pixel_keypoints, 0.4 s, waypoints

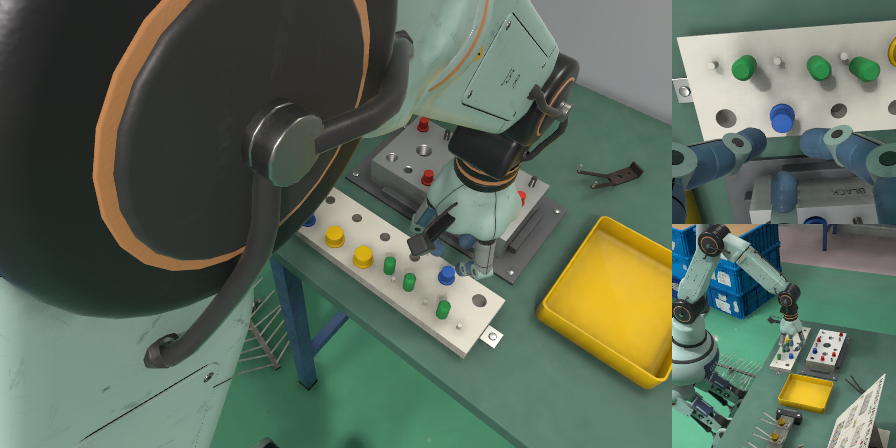R 146 32 607, 2 56 83, -26 -79 55, 26, tips 0 -22 147, 18 10 146, -18 11 147. Base. Camera 591, -2 -57 -82

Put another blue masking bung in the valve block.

R637455501623570500609523500t500501499i500500500m500499499 B499500500
